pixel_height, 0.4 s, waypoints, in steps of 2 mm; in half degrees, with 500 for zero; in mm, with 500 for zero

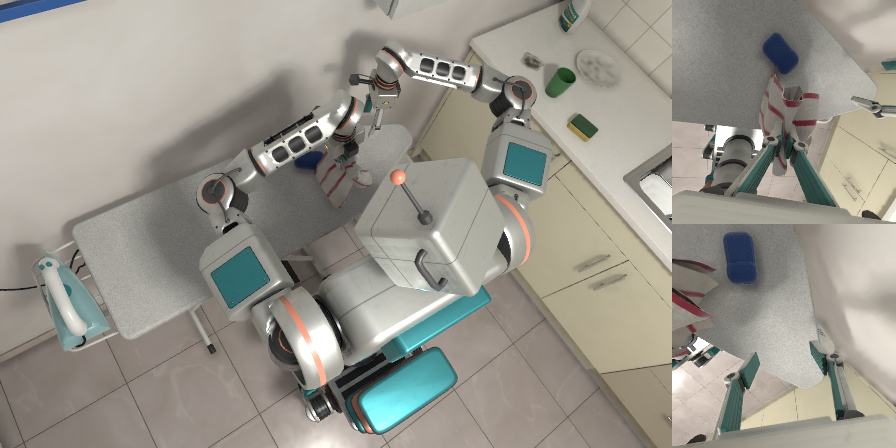R 297 1113 872, 0 100 0, -14 0 99, 86. L 198 1059 675, 17 98 11, 82 -21 54, 5. Camera 2141, 15 90 41, 99 -17 0

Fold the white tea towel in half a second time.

R369120514 L322178517502500497502
